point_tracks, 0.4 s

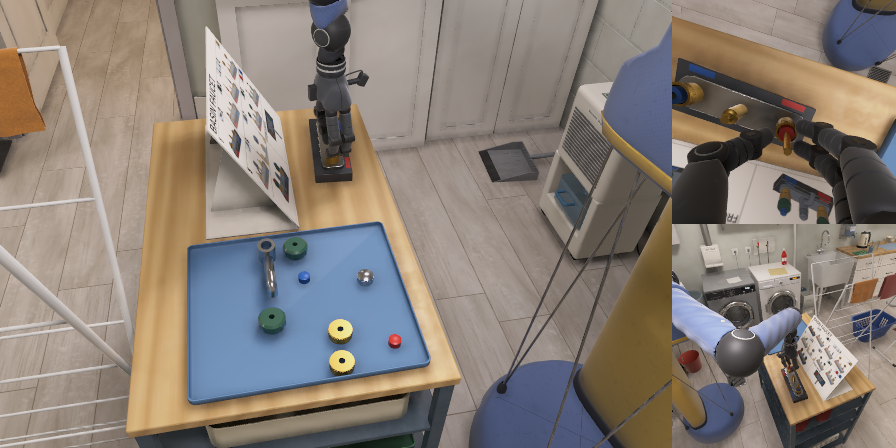R -10 -182 1294, 0 73 69, 39 64 -67, 26, tips 0 -25 176, 15 24 178, -15 23 178. Camera 837, 0 -73 -69
0: (330.2, 94.9, 1.211)
1: (326.5, 136.3, 1.309)
2: (334.4, 147.4, 1.278)
3: (0.000, -0.025, 0.176)
4: (0.015, 0.024, 0.178)
5: (-0.015, 0.023, 0.178)

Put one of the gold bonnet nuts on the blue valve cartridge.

0: (330.3, 80.1, 1.182)
1: (324.4, 120.6, 1.289)
2: (336.9, 137.8, 1.241)
3: (0.000, -0.038, 0.176)
4: (0.015, 0.037, 0.178)
5: (-0.015, 0.036, 0.178)
